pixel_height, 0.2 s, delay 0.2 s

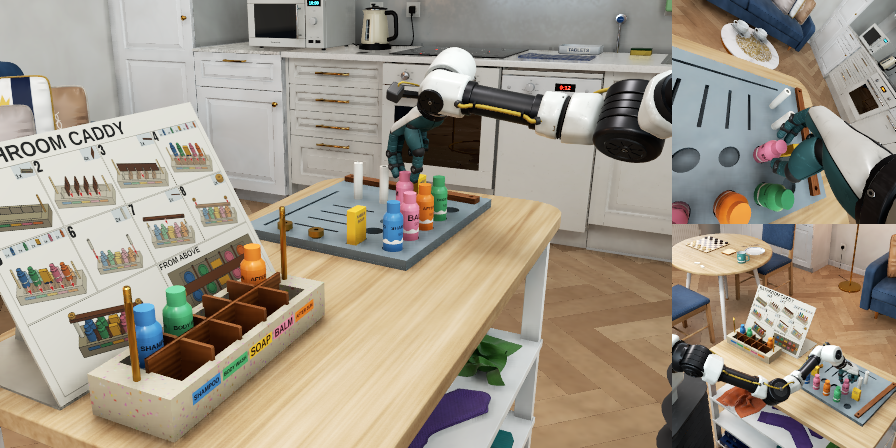R 132 331 1284, 0 100 0, -47 0 88, 32, tips 15 23 124, 24 70 125, 7 70 125, -10 40 66, -21 39 60. Base. Camera 429, 0 32 95, 100 1 0

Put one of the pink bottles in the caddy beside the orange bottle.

R406172097500500500490t500505500i500495500m500496500l500500500 B500500500
